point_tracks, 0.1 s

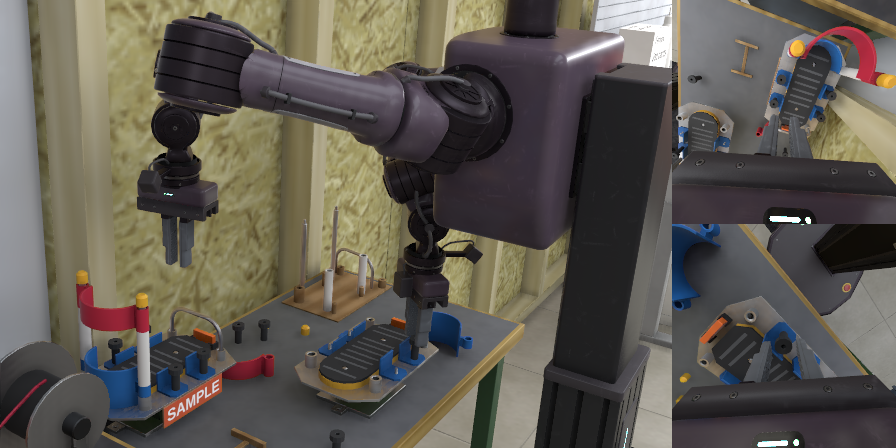R 137 187 1409, -6 94 34, 33 34 -88, 31. L -238 50 1248, -5 94 34, -94 -17 31, 13. Base. Camera 760, 5 -94 -34
0: (422.1, 267.7, 1.368)
1: (409.2, 325.6, 1.432)
2: (421.8, 339.4, 1.386)
10: (176.5, 179.9, 1.207)
11: (168.1, 253.9, 1.253)
12: (187.3, 257.8, 1.243)
base: (0.000, 0.000, 0.000)

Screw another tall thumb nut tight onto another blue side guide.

0: (419.9, 254.9, 1.379)
1: (408.0, 312.9, 1.443)
2: (419.3, 326.3, 1.397)
10: (184.9, 185.0, 1.230)
11: (164.3, 256.7, 1.276)
12: (207.2, 262.0, 1.266)
